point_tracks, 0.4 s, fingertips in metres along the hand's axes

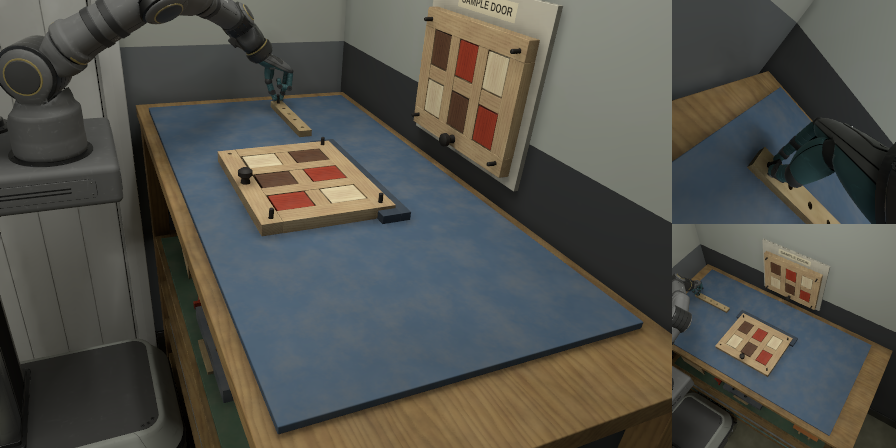R -145 -323 1431, -6 87 49, 92 -15 37, 0, tips 13 29 105, 14 46 106, 6 37 57. Base. Camera 482, 6 -87 -49
0: (278.3, 46.9, 1.372)
1: (274.0, 95.6, 1.427)
2: (281.6, 95.1, 1.435)
3 thumb: (0.013, 0.029, 0.105)
4 index: (0.014, 0.046, 0.106)
5 middle: (0.006, 0.037, 0.057)
base: (0.000, 0.000, 0.000)

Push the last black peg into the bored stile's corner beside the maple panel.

0: (272.9, 32.4, 1.308)
1: (268.3, 83.7, 1.365)
2: (276.8, 83.8, 1.369)
3 thumb: (0.013, 0.034, 0.103)
4 index: (0.015, 0.041, 0.105)
